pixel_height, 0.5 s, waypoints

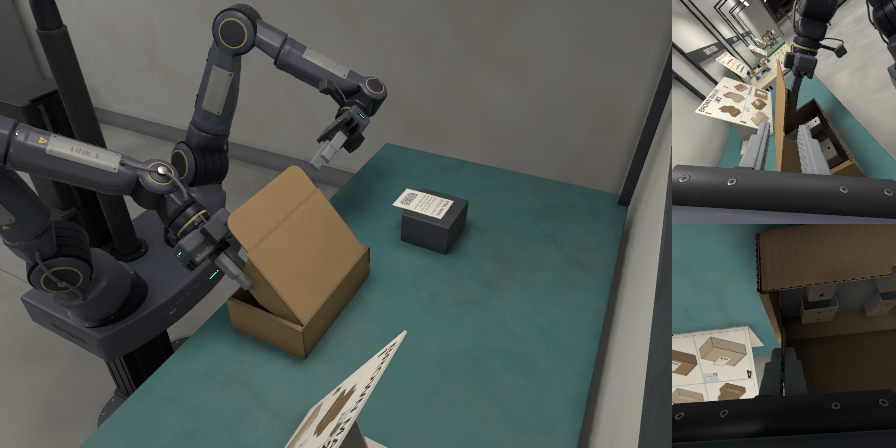R -174 595 655, 66 64 -39, 52 -2 85, 2. L -47 500 896, -45 20 -87, -58 68 45, 30. Base. Camera 724, -2 59 81, 100 4 0

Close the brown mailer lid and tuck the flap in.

R247280129500500501498 L318158225490497512500 B500500500
